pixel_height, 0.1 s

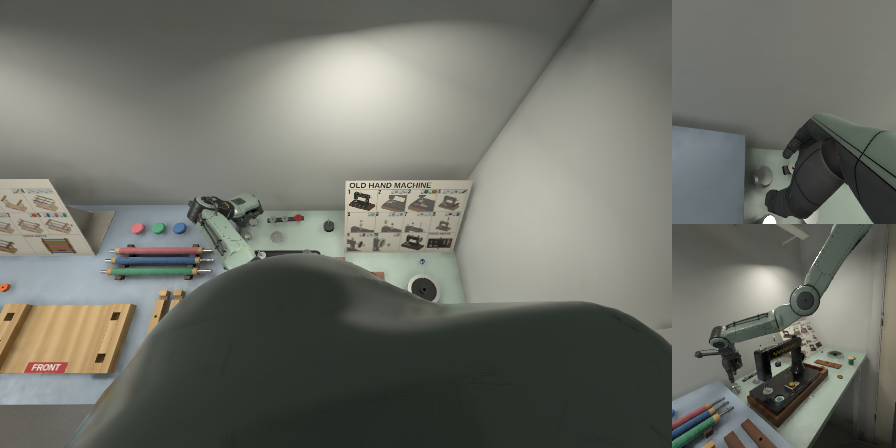R -334 911 511, 2 100 -1, 55 0 83, 36, tips 20 19 149, 19 95 150, 8 53 89, -13 48 80. Base. Camera 981, 0 89 47, 100 0 0

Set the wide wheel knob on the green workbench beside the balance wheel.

R251217049501499502493t500506500i500492500m500500499r500500499 B500500500
